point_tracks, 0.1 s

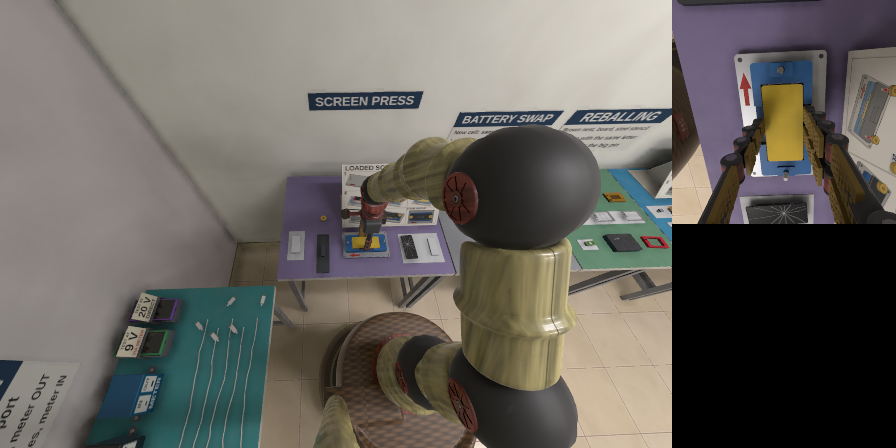R 108 58 856, 0 54 84, -3 -84 54, 45. Camera 1505, 0 -53 -85
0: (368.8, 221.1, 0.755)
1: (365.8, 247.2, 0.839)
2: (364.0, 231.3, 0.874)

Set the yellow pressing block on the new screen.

0: (368.7, 221.4, 0.756)
1: (365.9, 249.0, 0.837)
2: (363.8, 230.2, 0.878)
